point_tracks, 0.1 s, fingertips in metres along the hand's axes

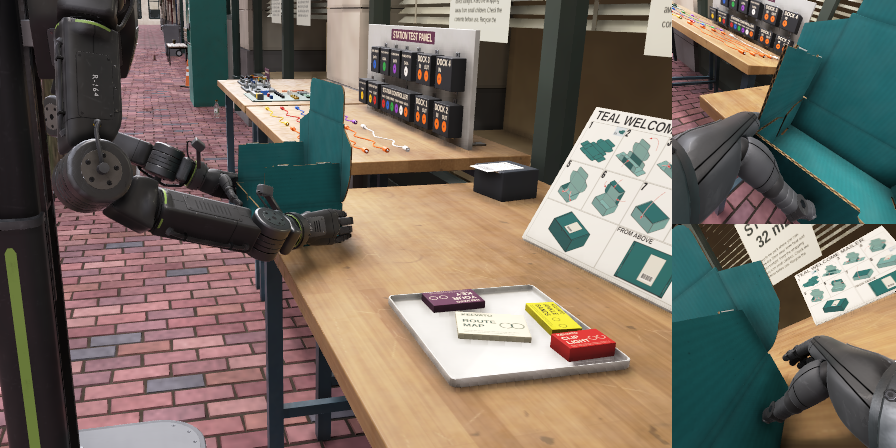R -28 -6 1337, -3 3 100, 99 -16 3, 68, tips 9 4 106, 18 84 106, 3 86 105, -10 89 102, -23 87 86. L -182 -52 1516, 77 60 -22, -39 18 -90, 81, tips 13 14 101, 17 -104 96, 3 -102 99, -11 -97 99, -23 -90 84. Base. Camera 1236, 1 -96 -29
0: (320.5, 218.0, 1.217)
1: (297.4, 223.6, 1.335)
2: (342.9, 216.4, 1.338)
3 thumb: (0.009, 0.004, 0.106)
4 index: (0.018, 0.084, 0.106)
5 middle: (0.003, 0.086, 0.105)
6 ring: (-0.010, 0.089, 0.102)
7 little: (-0.023, 0.087, 0.086)
10: (211.1, 166.8, 1.542)
11: (239.5, 202.5, 1.470)
12: (262.7, 195.7, 1.561)
13 thumb: (0.013, 0.014, 0.101)
14 index: (0.017, -0.104, 0.096)
15 middle: (0.003, -0.102, 0.099)
16 ring: (-0.011, -0.097, 0.099)
17 little: (-0.023, -0.090, 0.084)
base: (0.000, 0.000, 0.000)

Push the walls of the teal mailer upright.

0: (307.9, 215.7, 1.215)
1: (292.7, 223.9, 1.338)
2: (340.3, 214.0, 1.330)
3 thumb: (0.013, 0.001, 0.105)
4 index: (0.018, 0.082, 0.106)
5 middle: (0.003, 0.084, 0.105)
6 ring: (-0.010, 0.084, 0.102)
7 little: (-0.023, 0.084, 0.088)
10: (212.0, 167.5, 1.540)
11: (239.6, 203.2, 1.467)
12: (263.5, 196.7, 1.557)
13 thumb: (0.013, 0.020, 0.099)
14 index: (0.018, -0.095, 0.101)
15 middle: (0.004, -0.097, 0.101)
16 ring: (-0.011, -0.099, 0.097)
17 little: (-0.024, -0.095, 0.080)
